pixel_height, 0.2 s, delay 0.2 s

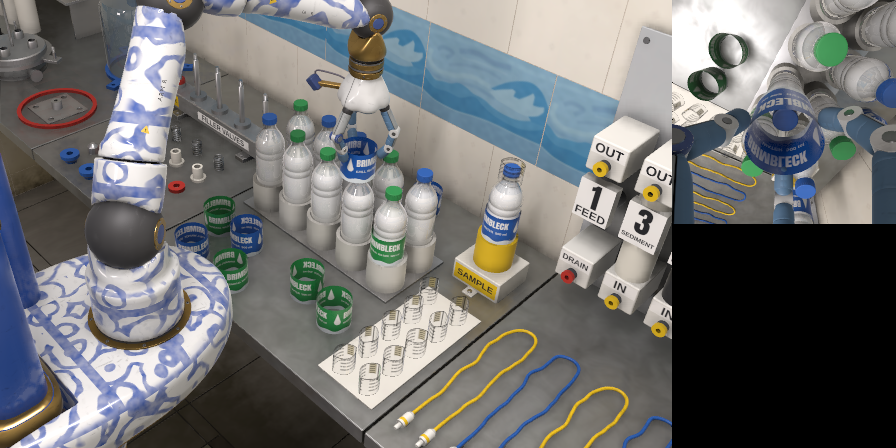R 71 752 1176, -1 100 -1, 71 1 71, 65, tips 0 -40 146, 35 20 147, -35 20 147. Base. Camera 1027, 2 62 78, 100 -4 0

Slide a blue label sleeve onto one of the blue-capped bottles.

R360155256500500499485t500501500i497499500m503499500 B500500500
